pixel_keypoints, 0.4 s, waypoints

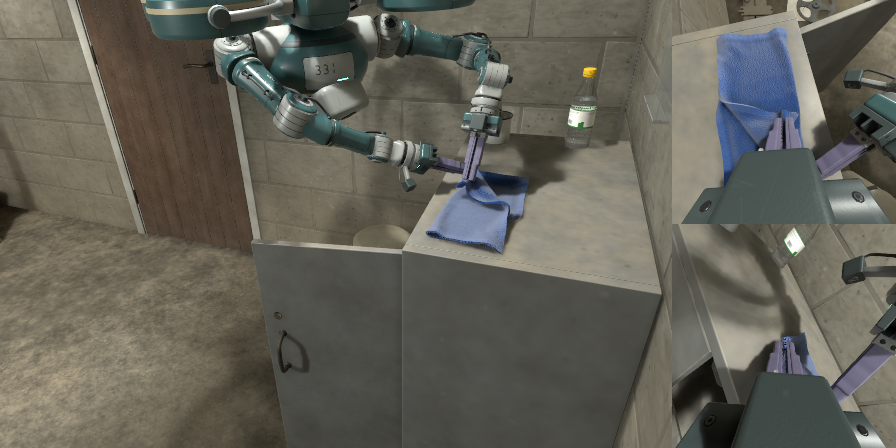R 324 -133 1210, 96 20 21, 26 -31 -91, 4. L 307 -112 1125, -22 97 8, -85 -23 48, 4. Camera 1435, -7 -87 -49

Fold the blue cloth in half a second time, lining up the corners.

R584402500627420497630416503 L649331490633409488647411492
